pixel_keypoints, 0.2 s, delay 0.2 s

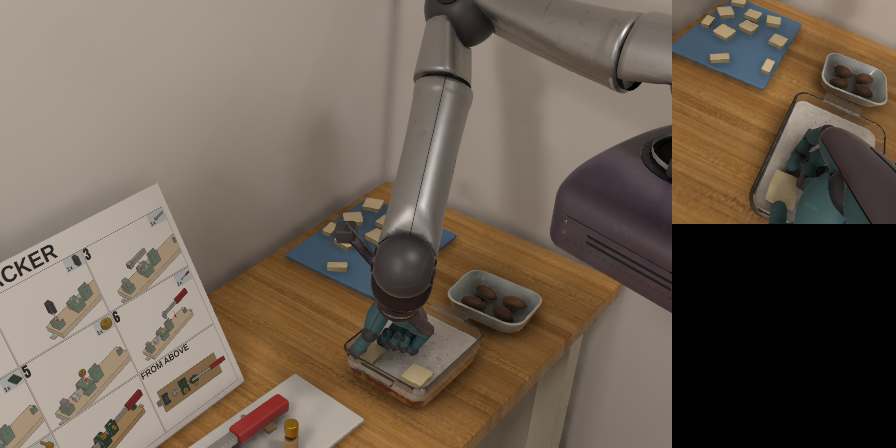R 46 177 1360, -44 75 49, 59 -17 79, 21, tips 17 22 107, 17 72 108, 6 43 73, -10 41 63, -22 40 57. Camera 935, 3 -83 -55

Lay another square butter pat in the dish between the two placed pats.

R571548500522648500540635502t500500500i500500501m500500501r500499502l501499502
